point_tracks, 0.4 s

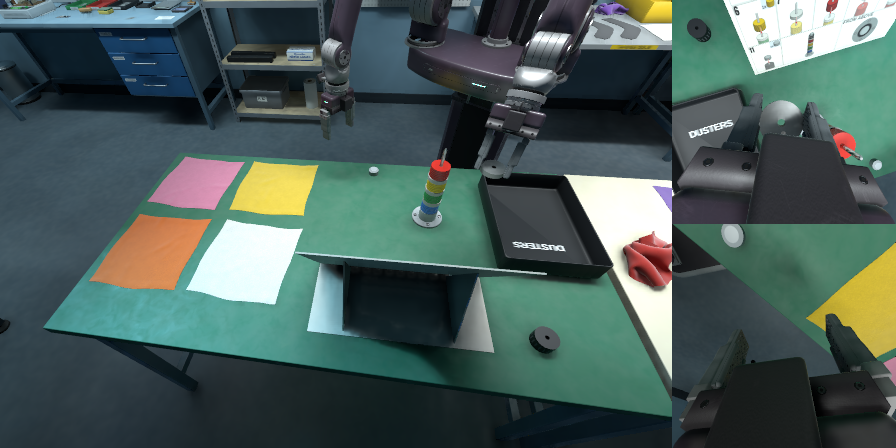R 8 -310 978, 3 66 75, -71 55 -45, 94. L 340 -121 651, -24 89 39, -83 -40 40, 49. Base. Camera 1503, -4 -65 -76
0: (336.4, 90.8, 0.887)
1: (349.5, 120.5, 1.003)
2: (324.8, 134.7, 0.952)
10: (518.8, 109.3, 0.605)
11: (476.1, 161.8, 0.665)
12: (509.3, 172.1, 0.638)
base: (0.000, 0.000, 0.000)

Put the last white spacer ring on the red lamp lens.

0: (336.4, 90.8, 0.887)
1: (349.5, 120.4, 1.003)
2: (324.8, 134.6, 0.952)
10: (483.1, 93.6, 0.644)
11: (443.8, 141.7, 0.712)
12: (466.2, 152.1, 0.682)
